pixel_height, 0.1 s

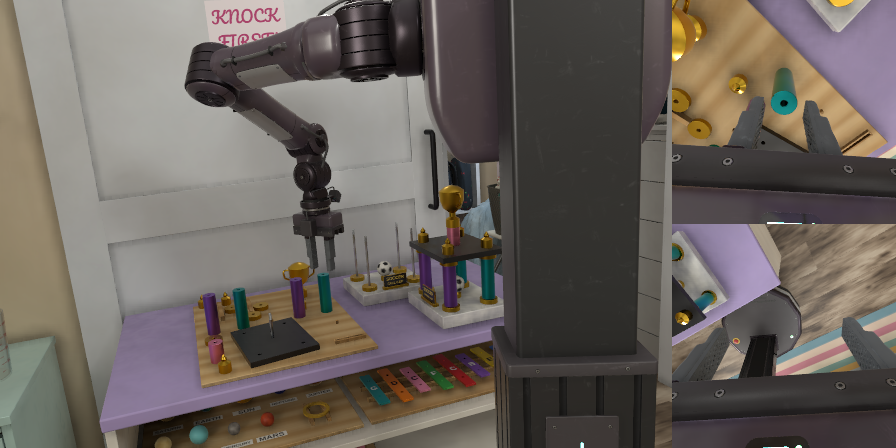R 494 124 1095, 0 100 0, 99 0 -12, 110. L -63 337 1172, 1 100 0, 81 0 -58, 38. Base. Camera 459, -2 21 98, 100 9 0

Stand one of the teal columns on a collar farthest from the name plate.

R579150336500500500500 L322267113500500501500 B500500500
